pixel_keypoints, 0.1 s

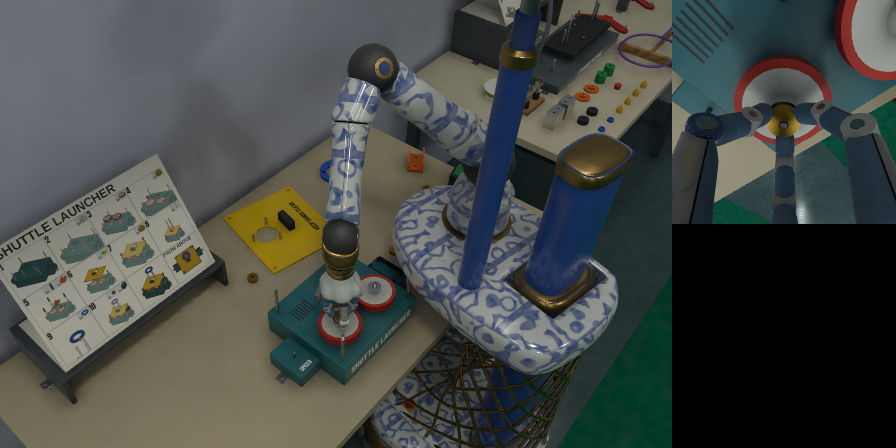R 10 202 1441, 0 71 70, 93 25 -26, 21, tips 0 -19 146, 16 9 146, -15 10 146. Base. Camera 2022, 0 -71 -70

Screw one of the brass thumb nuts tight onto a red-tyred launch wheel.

R504581499500628501507639499t500516492i480489489m518488488 B500500500
